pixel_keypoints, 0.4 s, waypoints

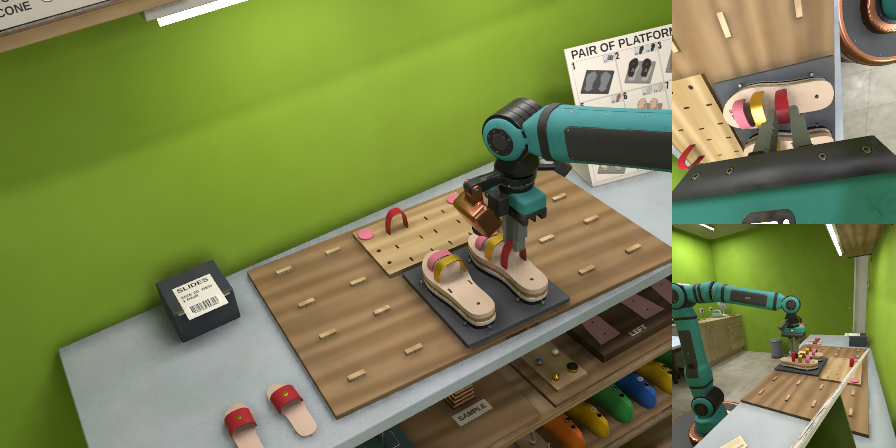R 316 29 1283, 13 80 59, 43 49 -76, 17. Camera 1746, -13 -80 -58

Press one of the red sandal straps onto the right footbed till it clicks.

R677438500672518494679527504
